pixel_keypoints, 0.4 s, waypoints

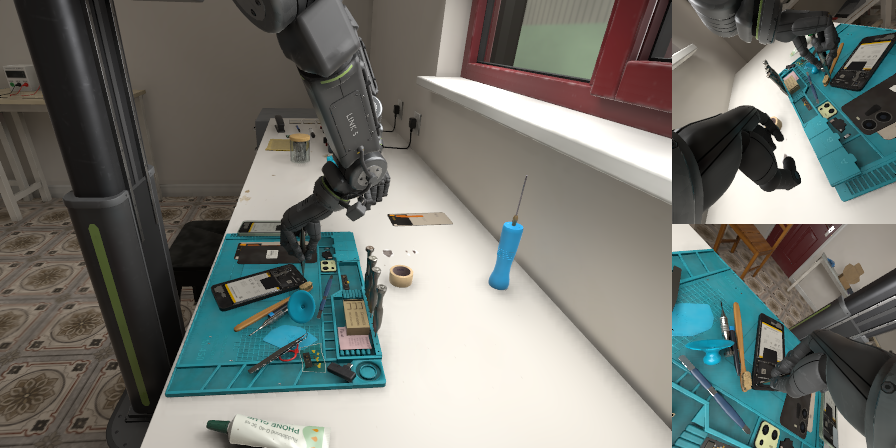R -62 54 680, -1 83 55, -100 -1 -1, 1, tips 13 30 105, 19 39 105, 6 47 106, -8 35 52, -18 33 47. L 58 -37 815, -8 89 45, -19 -45 87, 14, tips 14 -21 91, 14 -59 92, 5 -37 63, -8 -33 55, -18 -33 50. Base. Camera 1180, 2 -89 -45

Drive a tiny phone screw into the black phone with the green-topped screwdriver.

R457456503467545497459542505t500503499i500500500m500497499r500500500l500500500 L532393500524469496528477503t500500500i499501500m500500500r500500500l500501500 B500500500
